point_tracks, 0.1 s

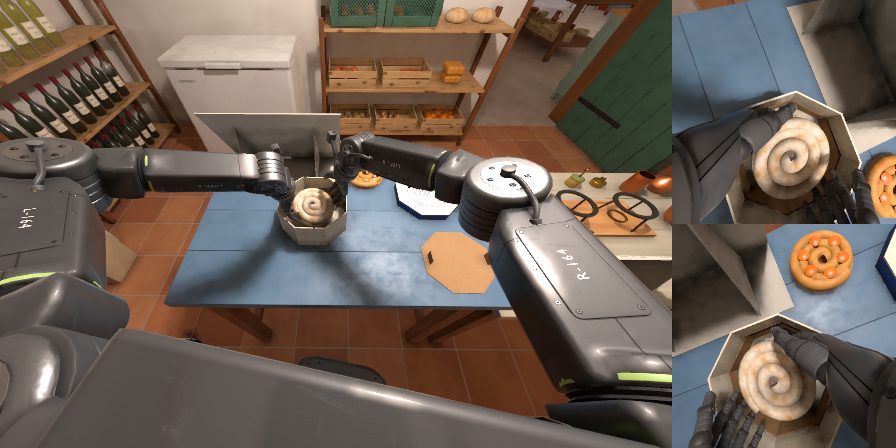R -51 -93 663, -80 47 37, 44 4 90, 23, tips 58 73 72, 27 106 94, 5 113 100, -17 106 95, -38 89 83. L -91 -80 653, 66 -4 75, 67 -42 -61, 23, tips 58 -74 73, 27 -106 94, 5 -112 99, -17 -106 95, -38 -90 83. Base. Camera 599, 0 -59 -81
0: (351.5, 168.9, 0.618)
1: (314.0, 190.3, 0.643)
2: (321.5, 192.7, 0.682)
3: (0.058, 0.073, 0.072)
4: (0.027, 0.106, 0.094)
5: (0.005, 0.113, 0.100)
6: (-0.017, 0.106, 0.095)
7: (-0.038, 0.089, 0.083)
10: (267.5, 193.1, 0.563)
11: (308.3, 191.8, 0.640)
12: (299.7, 199.1, 0.666)
13: (0.058, -0.074, 0.073)
14: (0.027, -0.106, 0.094)
15: (0.005, -0.112, 0.099)
16: (-0.017, -0.106, 0.095)
17: (-0.038, -0.090, 0.083)
base: (0.000, 0.000, 0.000)

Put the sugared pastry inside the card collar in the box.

0: (347.5, 176.2, 0.633)
1: (312.5, 198.0, 0.665)
2: (320.1, 199.1, 0.702)
3: (0.058, 0.074, 0.073)
4: (0.026, 0.105, 0.094)
5: (0.005, 0.110, 0.102)
6: (-0.017, 0.102, 0.098)
7: (-0.037, 0.089, 0.083)
10: (273.5, 198.0, 0.583)
11: (311.3, 197.9, 0.665)
12: (302.6, 204.3, 0.688)
15: (0.005, -0.110, 0.101)
16: (-0.016, -0.102, 0.098)
17: (-0.037, -0.090, 0.082)
